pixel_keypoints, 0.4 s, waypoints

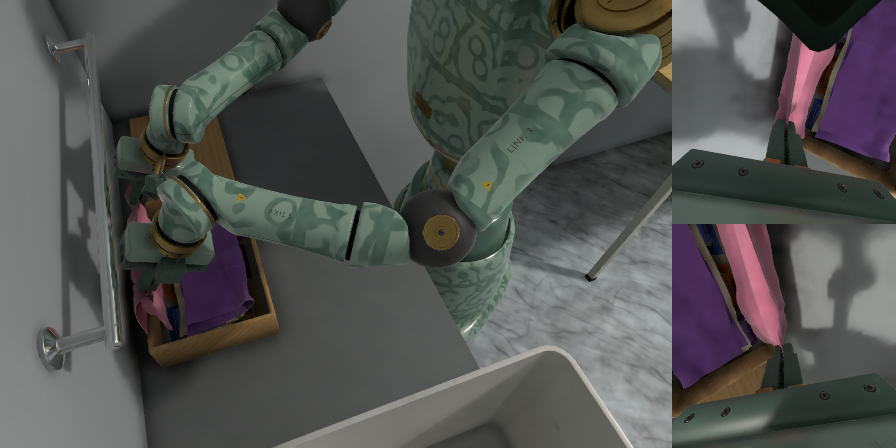R -336 -45 803, -55 53 65, -80 -10 -60, 3. L -280 87 705, -53 56 63, 80 10 59, 2. Base. Camera 782, -1 -59 -81

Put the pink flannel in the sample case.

R336412541319474535308472539 L349536548330598540318598544 B500500500
